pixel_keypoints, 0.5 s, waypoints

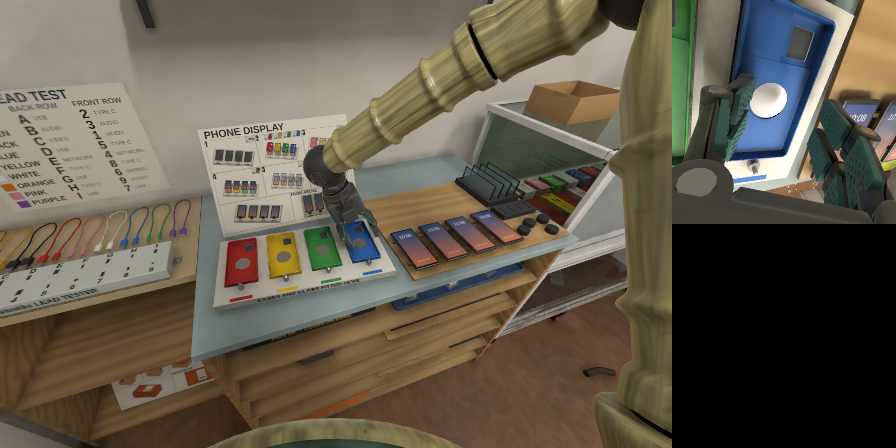R 65 25 720, 39 64 67, 89 -45 -10, 60. Base. Camera 1390, 0 -76 -65

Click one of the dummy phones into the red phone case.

R514457476512518478546495480 B500500500
